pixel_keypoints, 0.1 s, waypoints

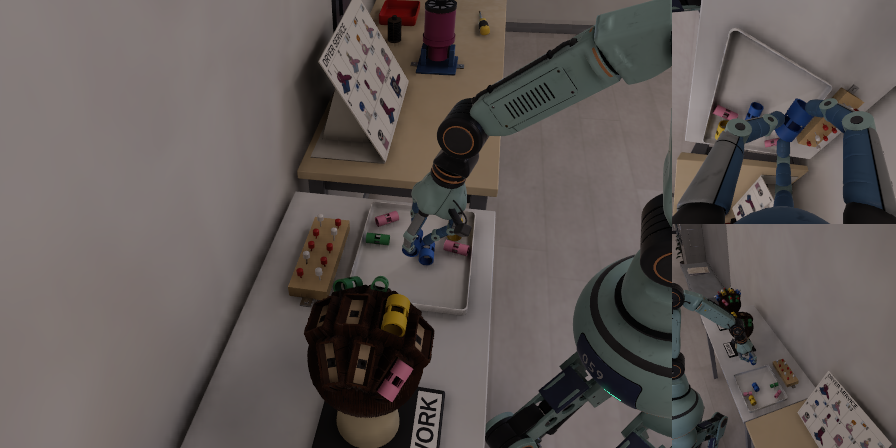R 162 24 1107, -16 68 72, -96 -28 5, 37, tips 0 -8 147, 32 18 147, -31 17 147. Base. Camera 867, -5 -75 -65

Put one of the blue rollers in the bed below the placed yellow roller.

R622462449604535456581521452t500501500i496500499m504499499 B501500500
